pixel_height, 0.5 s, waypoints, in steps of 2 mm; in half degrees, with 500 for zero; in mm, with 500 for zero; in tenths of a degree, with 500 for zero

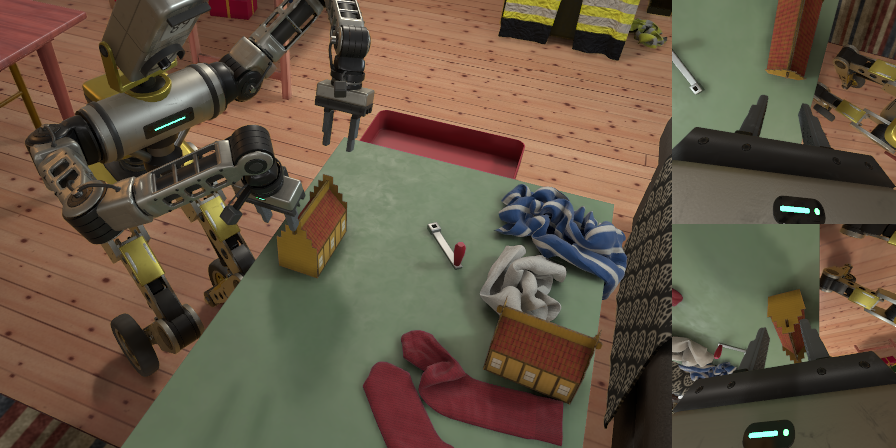R -98 744 804, 13 95 28, -91 0 41, 44. L 9 745 1046, -12 95 -29, -91 1 41, 44. Base. Camera 1663, 0 68 73, 100 0 0

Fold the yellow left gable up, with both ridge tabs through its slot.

R274221463500500500500 L341134462501501501500 B500500500
